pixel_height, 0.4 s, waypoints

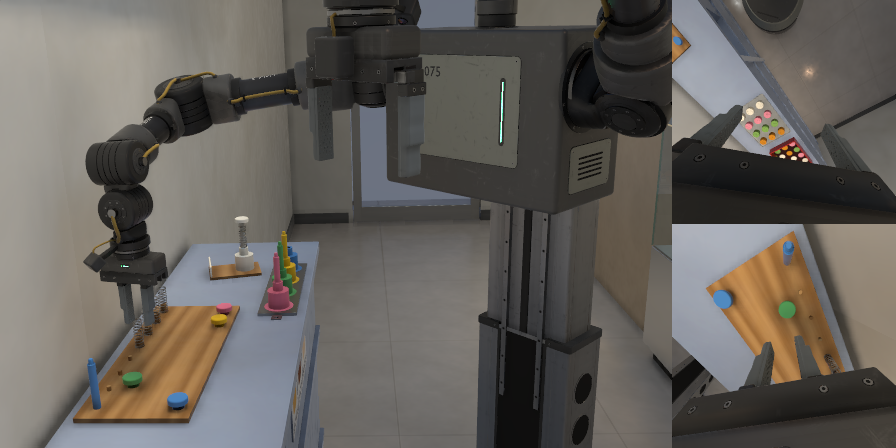R -376 519 1217, 0 100 0, -96 0 29, 30. L 23 132 693, 0 100 0, 66 0 -75, 110. Base. Camera 657, -1 28 96, 100 3 0

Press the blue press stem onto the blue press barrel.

R089346127501500503500 L362154524 B500500500
